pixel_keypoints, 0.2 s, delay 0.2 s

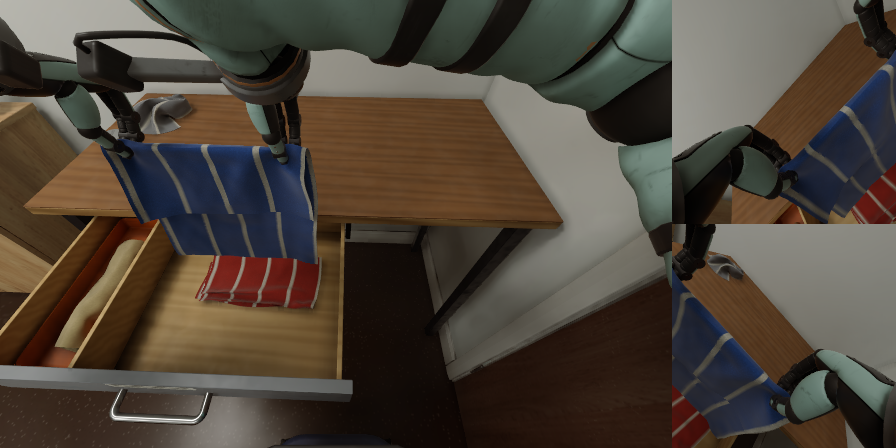R -60 -81 304, 1 64 77, 5 -77 64, 0, tips 14 35 102, 17 48 104, 3 47 104. L -246 -89 309, 0 64 77, -5 77 -63, 0, tips 13 -36 103, 18 -48 104, 3 -48 104. Base. Head 0 36. Camera 530, 0 -64 -77

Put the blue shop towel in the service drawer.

R417260515441441505444420514t500508497i500494498m500498500 L198253512283431507292414507t501492497i499506498m500500500 B500500500
